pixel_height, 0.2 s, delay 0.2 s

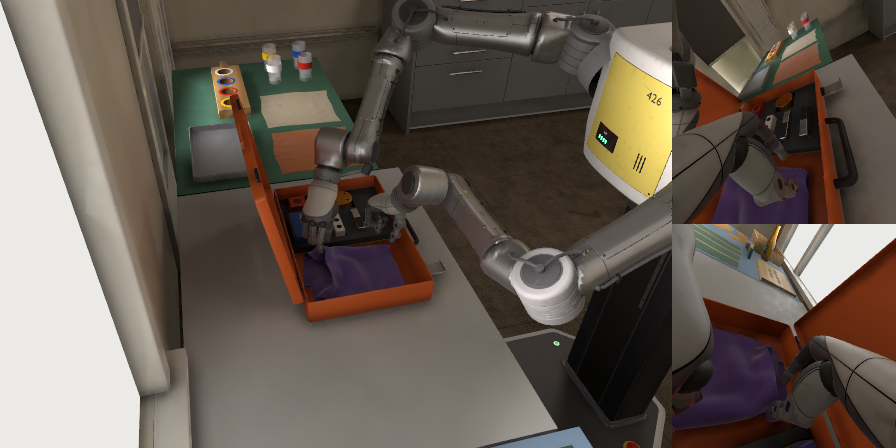R -27 869 1030, 0 100 -1, -35 -1 -94, 13, tips 15 30 134, 16 72 135, 7 47 80, -11 43 71. L 121 870 1067, 0 100 0, 68 0 -74, 18, tips 15 -27 134, 17 -75 135, 7 -47 80, -11 -44 71. Base. Camera 938, 0 62 79, 100 0 0

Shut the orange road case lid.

R322214149501491510520t497485500i499515500m500500500r500500500 L398218125509507510517t499512500i500489500m500500500r500500500
